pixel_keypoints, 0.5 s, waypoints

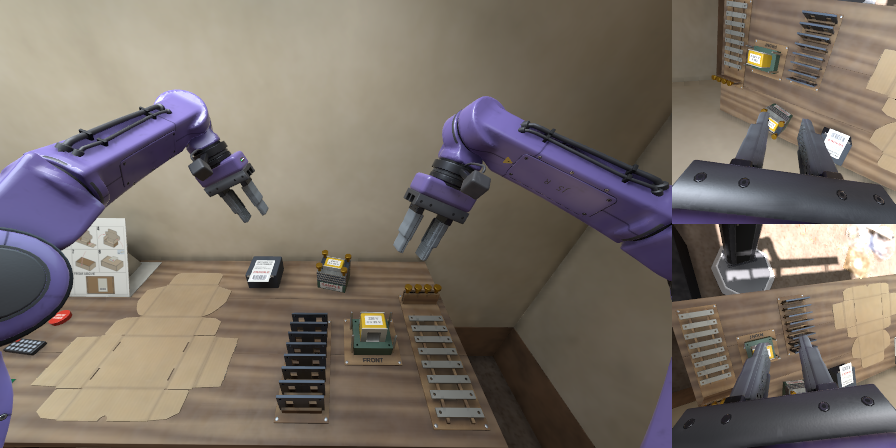R 136 42 412, -37 88 29, -92 -33 -20, 36. L -184 -27 516, 41 77 49, -91 36 20, 36. Base. Camera 1565, 0 -83 -56

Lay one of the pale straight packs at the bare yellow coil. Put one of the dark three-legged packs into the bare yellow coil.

R616496725568549659557514667 L427498702467530679476509654 B500500500
